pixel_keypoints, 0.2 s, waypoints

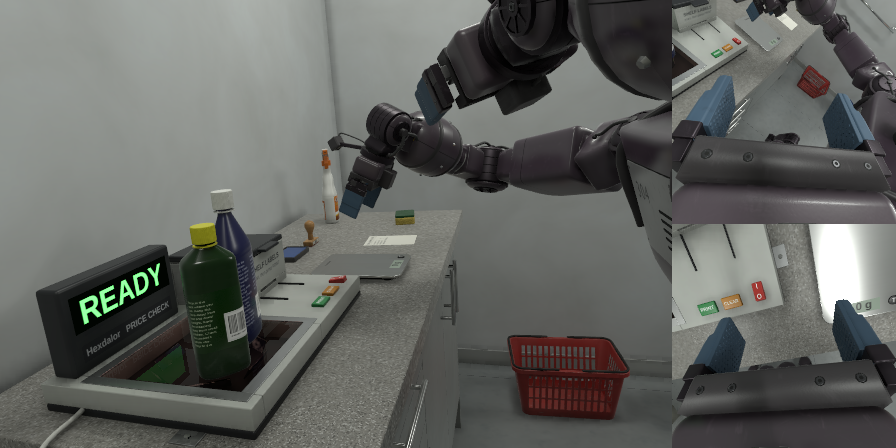R 47 -40 989, -32 87 37, 39 -23 89, 94. L 142 -141 491, -7 9 99, 92 -38 10, 94. Camera 374, -10 -97 -22

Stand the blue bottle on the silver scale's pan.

R530372459498465447516450462 L691209500
